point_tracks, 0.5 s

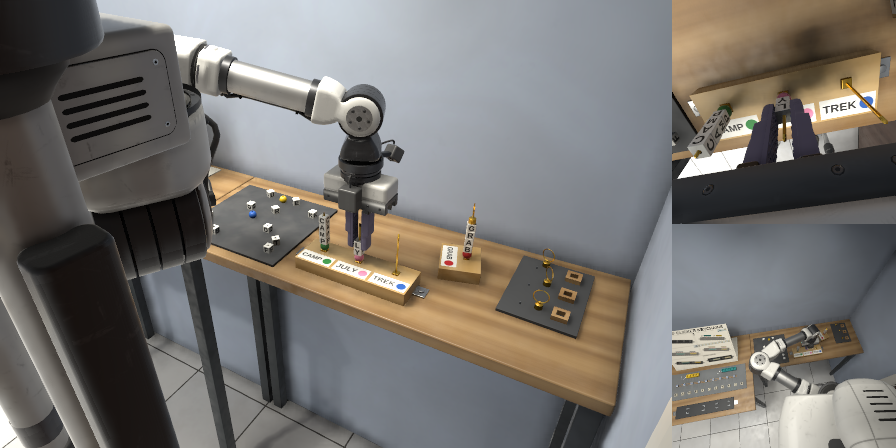R 40 27 830, 1 86 51, 86 25 -44, 14. Base. Camera 1323, -1 -85 -52
0: (359.7, 174.5, 0.769)
1: (349.6, 236.4, 0.838)
2: (367.4, 241.7, 0.823)
base: (0.000, 0.000, 0.000)

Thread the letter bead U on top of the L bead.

0: (359.1, 159.5, 0.757)
1: (345.6, 222.8, 0.828)
2: (370.5, 229.3, 0.809)
